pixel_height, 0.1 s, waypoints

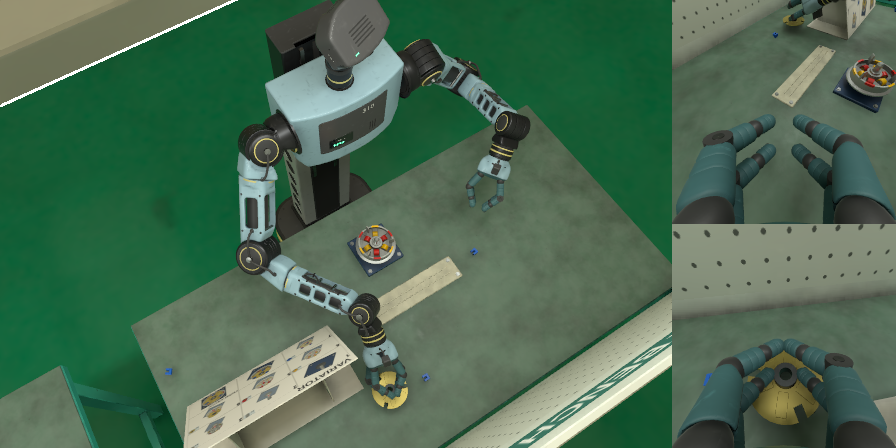R 116 1401 147, 31 52 -80, -93 0 -37, 0, tips 19 -7 130, 19 7 130, -19 22 131, -19 -18 132. L 368 1326 627, -31 64 -70, -91 0 41, 17, tips 18 17 131, 19 -17 131, -19 -17 131, -19 16 131. Base. Camera 1463, -2 92 39, 100 2 0

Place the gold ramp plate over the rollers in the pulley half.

R388347084500445500500t500501499i500497499m500493498r500508497 L479202138501499499500m500500500r500500500 B500500500
